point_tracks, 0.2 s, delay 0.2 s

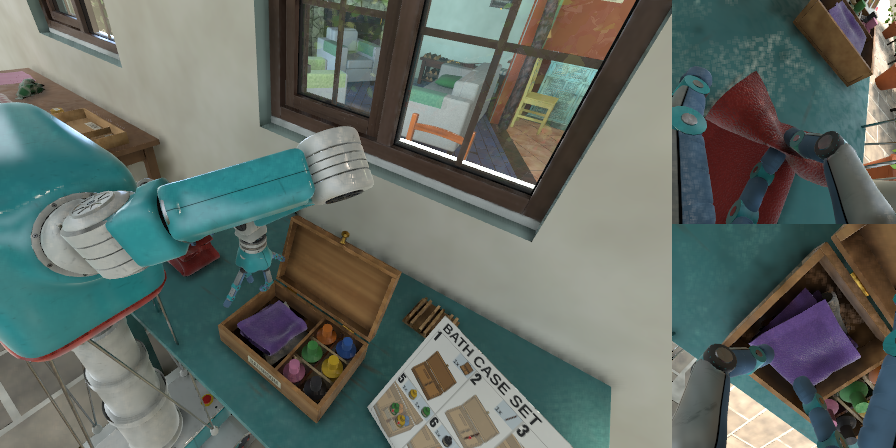R -200 148 825, -9 79 61, 82 41 -40, 27, tips 0 -20 123, 96 0 108, 0 20 123, -92 0 112. L -458 62 1045, 62 78 -2, 52 -43 -74, 4, tips 0 9 124, 76 0 122, 0 -8 121, -76 0 122. Base. Camera 811, 10 -78 -61
0: (252.6, 246.5, 0.751)
1: (248.7, 277.5, 0.834)
2: (262.2, 286.5, 0.815)
3: (0.000, -0.020, 0.123)
4: (0.096, 0.000, 0.108)
5: (0.000, 0.020, 0.123)
6: (-0.092, 0.000, 0.112)
10: (167.6, 213.0, 1.047)
11: (191.6, 241.0, 1.036)
12: (190.1, 243.9, 1.054)
13: (0.000, 0.009, 0.124)
14: (0.076, 0.000, 0.122)
15: (0.000, -0.008, 0.121)
16: (-0.076, 0.000, 0.122)
base: (0.000, 0.000, 0.000)

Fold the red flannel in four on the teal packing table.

0: (252.6, 246.5, 0.751)
1: (248.8, 277.5, 0.834)
2: (262.2, 286.5, 0.815)
3: (0.000, -0.021, 0.123)
4: (0.096, 0.000, 0.109)
6: (-0.096, 0.000, 0.108)
10: (167.4, 213.2, 1.049)
11: (191.2, 241.3, 1.039)
12: (190.0, 243.8, 1.054)
13: (0.000, -0.015, 0.107)
14: (0.075, 0.000, 0.122)
15: (0.000, 0.019, 0.101)
